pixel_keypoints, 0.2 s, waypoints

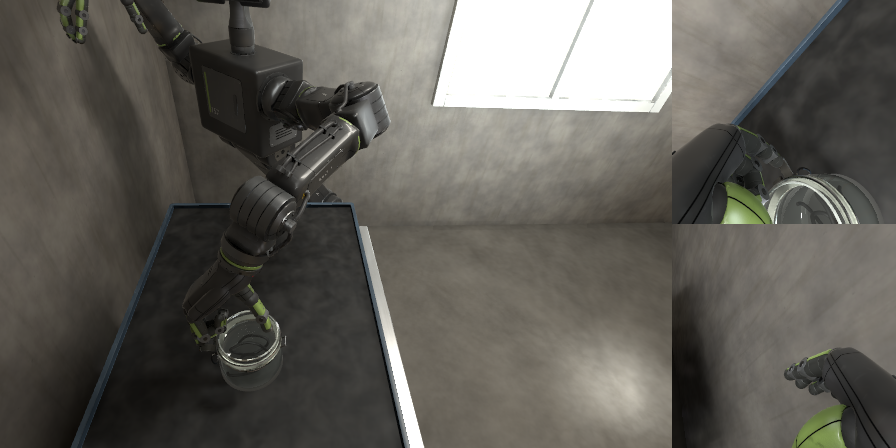R -421 -361 694, -7 77 63, -63 46 -63, 96, tips 15 -12 123, 21 106 124, 4 106 125, -13 107 122, -28 104 102. L -160 164 564, 17 87 47, 98 -20 1, 62, tips 13 8 123, 15 -95 125, 6 -44 74, -10 -40 67, -21 -39 60. Camera 577, 7 -77 -63

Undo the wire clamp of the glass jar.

R255116500 L369570506417656507374670508t503493501i500501500m500500499r500500500l500500499
